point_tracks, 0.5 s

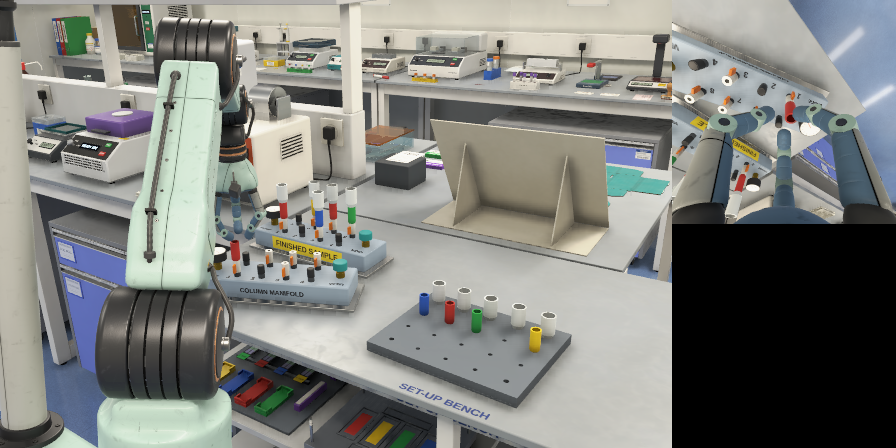R -193 14 1302, 3 93 38, -94 -10 33, 25, tips 0 -21 147, 18 10 146, -17 10 146. Base. Camera 635, -4 -93 -37
0: (232.0, 172.2, 1.257)
1: (247.8, 231.2, 1.295)
2: (227.5, 228.9, 1.309)
3: (0.000, -0.021, 0.147)
4: (0.018, 0.010, 0.146)
5: (-0.017, 0.010, 0.146)
base: (0.000, 0.000, 0.000)

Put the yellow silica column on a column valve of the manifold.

0: (282.7, 177.6, 1.210)
1: (297.6, 238.8, 1.247)
2: (275.8, 236.3, 1.262)
5: (-0.018, 0.010, 0.146)
